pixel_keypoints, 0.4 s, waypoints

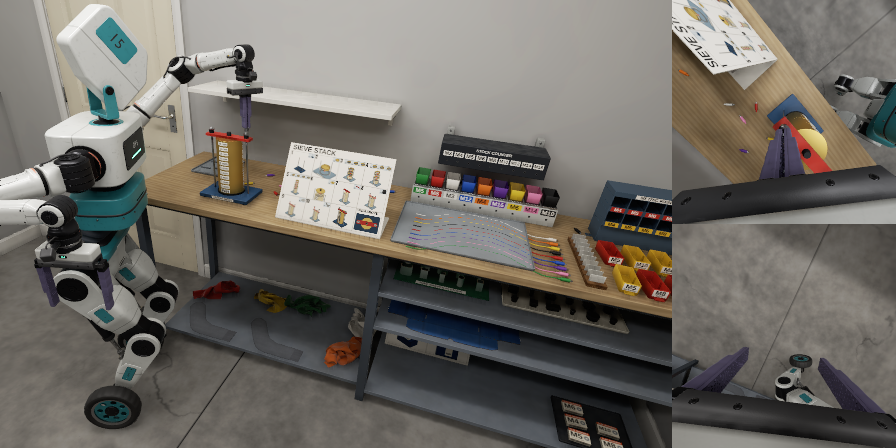R -649 200 1061, -7 88 46, -100 -7 -3, 128. L -351 -389 1623, -7 88 46, -76 26 -60, 3. Base. Camera 750, 7 -88 -46

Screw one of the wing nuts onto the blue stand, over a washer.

R237556500 L409307503408353504411352501 B500500500
